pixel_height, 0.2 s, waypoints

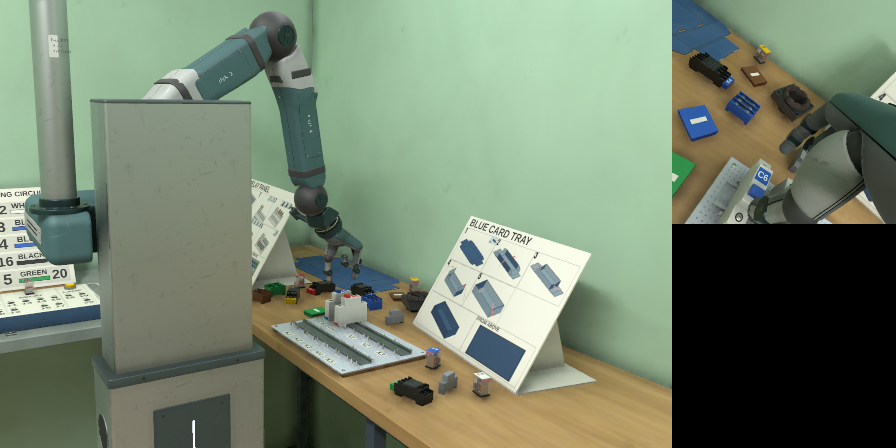R 23 434 1601, -8 99 12, 86 0 51, 35, tips 16 12 124, 15 80 125, 7 44 65. Base. Camera 556, 0 19 98, 100 -2 0

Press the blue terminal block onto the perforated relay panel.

R341274124500500500502t500498500i500502500m500500506 B500500500
